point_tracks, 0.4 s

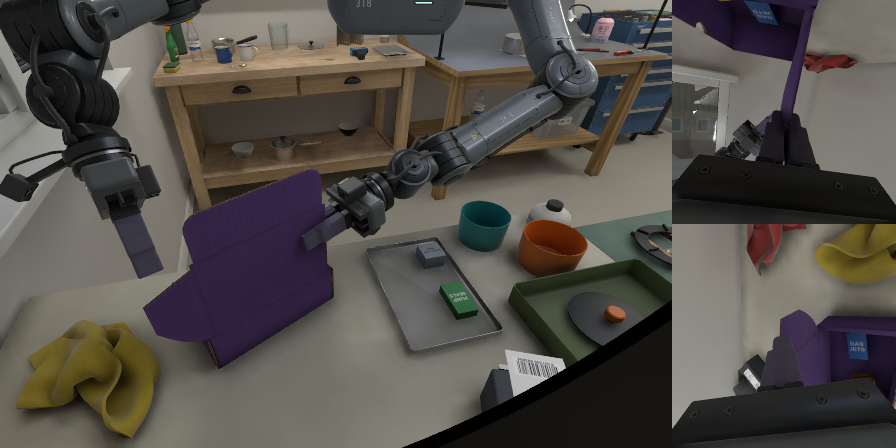R -230 50 444, 35 93 10, -51 10 85, 0. L -46 20 566, -80 51 -32, 57 49 -66, 9. Camera 533, -1 -80 -60
0: (105.9, 171.3, 0.432)
1: (147.2, 264.3, 0.435)
2: (146.1, 264.3, 0.452)
10: (365.4, 198.3, 0.604)
11: (310.6, 240.7, 0.557)
12: (300.9, 231.0, 0.576)

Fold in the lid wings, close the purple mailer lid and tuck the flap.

0: (111.5, 197.8, 0.406)
1: (158.9, 294.7, 0.405)
2: (157.9, 294.3, 0.423)
10: (365.5, 198.0, 0.604)
11: (309.3, 239.1, 0.560)
12: (302.6, 232.4, 0.573)
